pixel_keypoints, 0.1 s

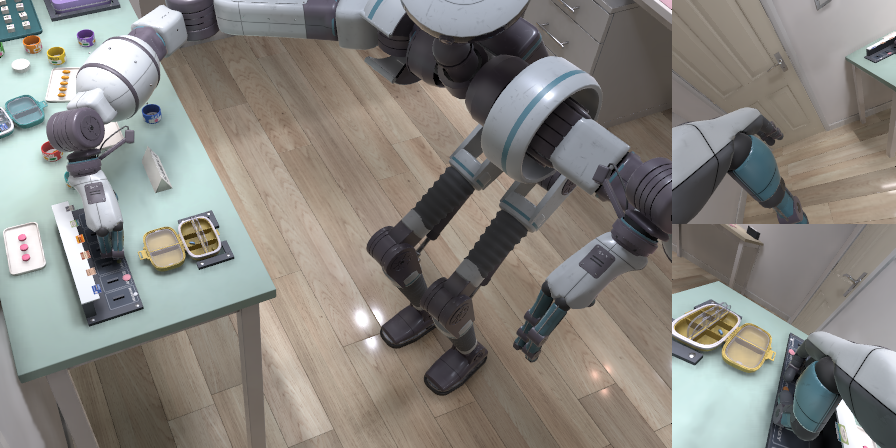R -452 47 1623, -3 69 72, 33 69 -65, 6, tips 24 39 133, 26 77 135, 9 54 93. L 336 147 1203, -4 67 74, 79 -44 44, 119, tips 21 14 152, 30 -130 154, 6 -130 154. Base. Camera 2066, 4 -67 -74

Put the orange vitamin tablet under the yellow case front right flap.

R269472501279525502281543500t500501500i500500500m500500500 L741569500 B500500500
